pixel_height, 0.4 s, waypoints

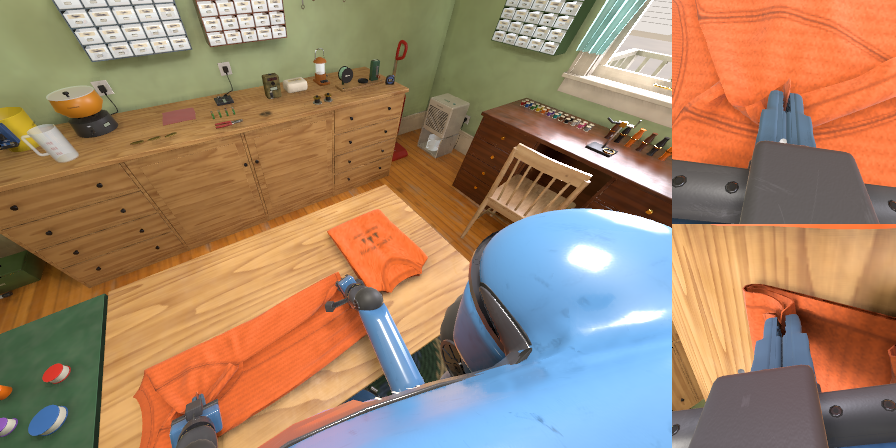R 16 796 412, -32 74 59, 50 66 -56, 5. L -359 784 73, -47 74 49, 86 24 46, 4. Base. Head -29 49. Camera 826, 0 75 66, 100 0 0

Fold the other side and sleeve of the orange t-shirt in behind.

R340285030500500500502 L198402043500500500502
